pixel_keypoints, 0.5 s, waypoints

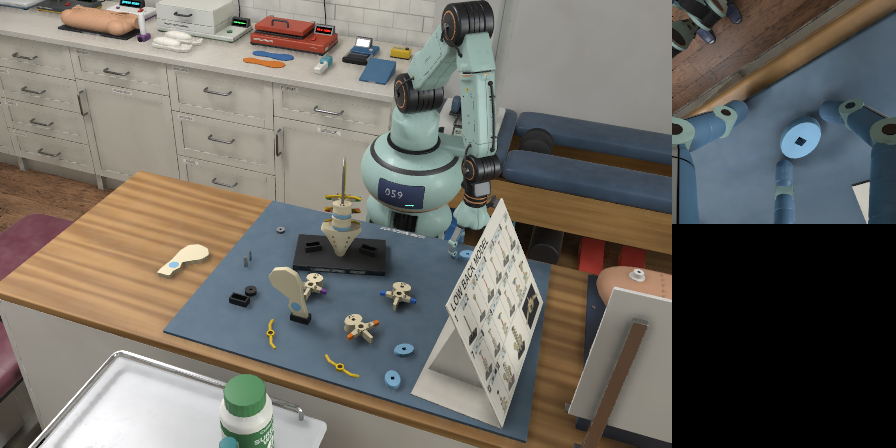R 353 66 1730, -3 82 57, 16 56 -81, 70, tips 0 -43 147, 37 21 147, -37 22 147. Base. Camera 1054, 3 -82 -57

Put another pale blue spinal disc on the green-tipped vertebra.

R635480500624524494631546506t500514498i487494498m512492498 B500500500
